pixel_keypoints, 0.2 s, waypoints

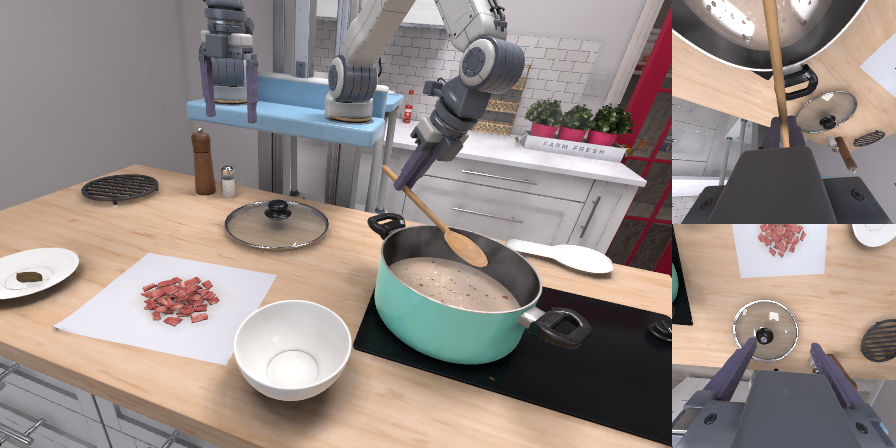R -203 -214 686, -8 88 46, -95 -21 24, 80. L 129 -77 669, -35 59 73, -88 5 -47, 11. Camera 1321, 8 -88 -46

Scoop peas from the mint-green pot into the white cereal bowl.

R391230500 L593360474550437472558435469
